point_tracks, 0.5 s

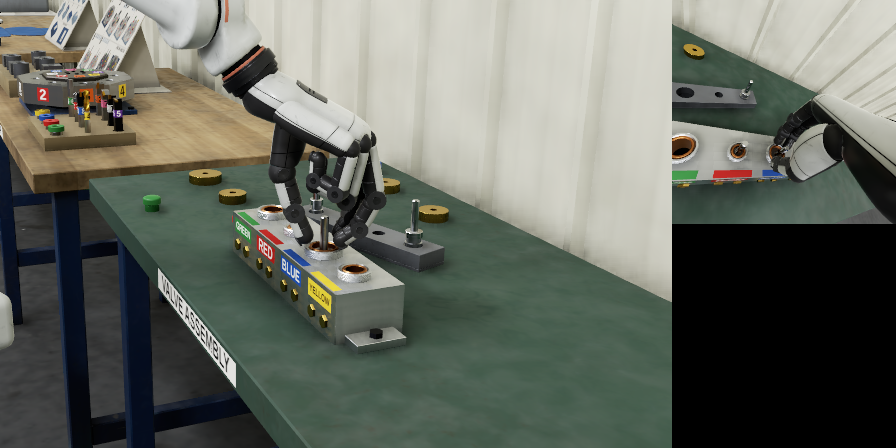R -12 5 1069, 0 95 31, 100 -1 1, 22, tips 21 42 177, 34 84 178, 9 86 179, -14 61 79, -31 59 72. Base. Camera 1275, 3 -95 -31
0: (323.8, 127.0, 1.031)
1: (306.9, 227.1, 1.069)
2: (342.2, 226.9, 1.069)
3: (0.021, 0.042, 0.177)
4: (0.034, 0.084, 0.178)
5: (0.009, 0.086, 0.179)
6: (-0.014, 0.061, 0.079)
7: (-0.031, 0.059, 0.072)
base: (0.000, 0.000, 0.000)

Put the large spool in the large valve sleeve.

0: (348.6, 104.3, 1.056)
1: (319.7, 202.8, 1.094)
2: (376.9, 202.6, 1.094)
3: (0.021, 0.031, 0.177)
4: (0.034, 0.101, 0.178)
5: (0.009, 0.101, 0.178)
6: (-0.014, 0.058, 0.087)
7: (-0.030, 0.056, 0.078)
